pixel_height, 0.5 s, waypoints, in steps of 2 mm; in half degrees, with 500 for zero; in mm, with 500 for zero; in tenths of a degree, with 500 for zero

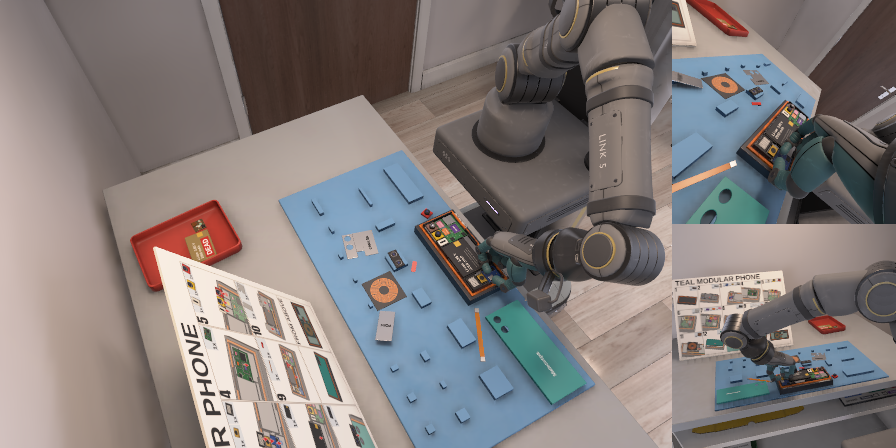R 207 637 354, -14 99 -6, -46 -1 89, 2, tips 15 29 91, 15 48 93, 6 38 53. Base. Camera 1490, -3 81 59, 100 4 0

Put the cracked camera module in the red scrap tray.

R485257442500461499506t500496500i499506499m500499508 B500499500
